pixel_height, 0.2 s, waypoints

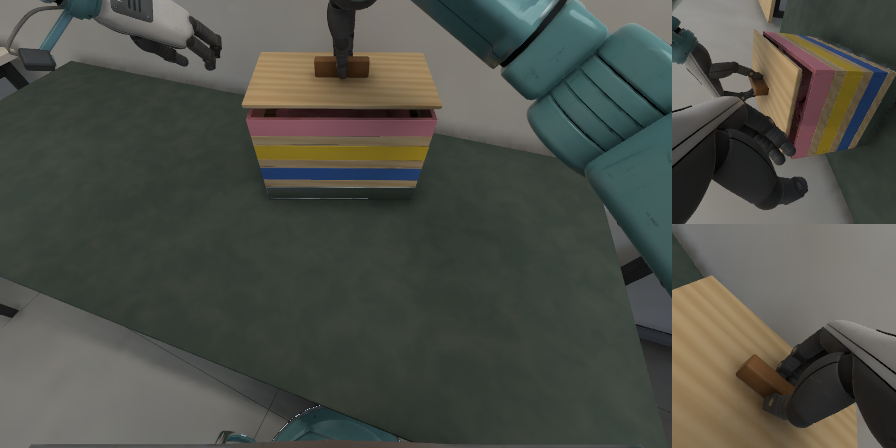R 10 232 483, -1 100 0, 1 0 100, 12, tips 15 33 124, 21 60 126, 5 60 125. L -225 219 472, 0 77 64, -100 0 0, 26, tips 15 -26 124, 21 -67 125, 4 -67 125. Base. Head 0 55. Camera 470, 0 82 57, 100 0 0

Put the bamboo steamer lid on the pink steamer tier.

R341067233500499501488t503524490i499482493m500491496 L194059251i500500500m501500500 B500500500
